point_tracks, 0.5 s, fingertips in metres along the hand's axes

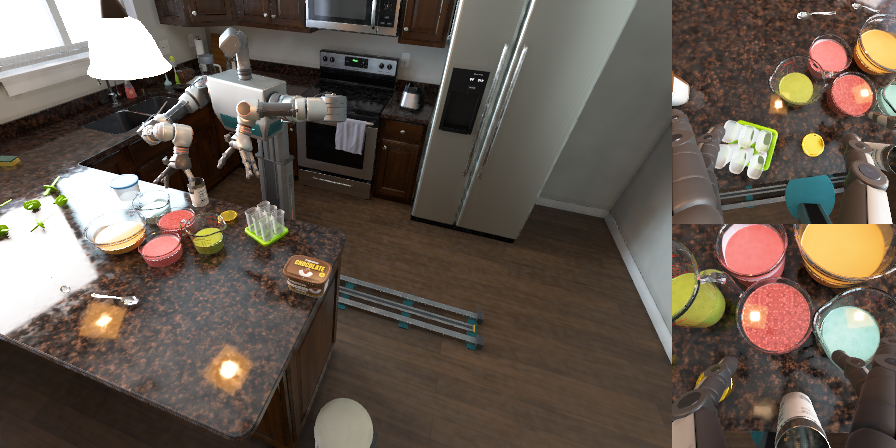R -693 -160 1478, -16 96 22, -96 -20 18, 106, tips 0 -63 145, 23 101 131, 0 61 146, -23 102 129. L -409 -217 1345, -29 94 17, -87 -34 36, 126, tips 0 76 145, 23 -101 130, 0 -74 147, -23 -101 130. Base. Camera 1005, 4 -78 -63
0: (179.8, 159.5, 1.452)
1: (190.8, 189.4, 1.467)
2: (165.6, 184.2, 1.489)
3 thumb: (0.000, -0.063, 0.145)
4 index: (0.023, 0.101, 0.131)
5 middle: (0.000, 0.061, 0.146)
6 ring: (-0.023, 0.102, 0.129)
10: (240.6, 139.6, 1.325)
11: (219.8, 164.1, 1.372)
12: (247.4, 174.1, 1.319)
13 thumb: (0.000, 0.076, 0.145)
14 index: (0.023, -0.101, 0.130)
15 middle: (0.000, -0.074, 0.147)
16 ring: (-0.023, -0.101, 0.130)
base: (0.000, 0.000, 0.000)

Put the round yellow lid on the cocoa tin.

0: (210.6, 166.5, 1.477)
1: (223.4, 195.0, 1.496)
2: (196.4, 191.9, 1.506)
4 index: (0.023, 0.103, 0.129)
5 middle: (0.000, 0.061, 0.147)
10: (240.7, 139.6, 1.325)
11: (219.8, 164.0, 1.372)
12: (247.4, 174.1, 1.319)
14 index: (0.023, -0.103, 0.129)
16 ring: (-0.023, -0.103, 0.129)
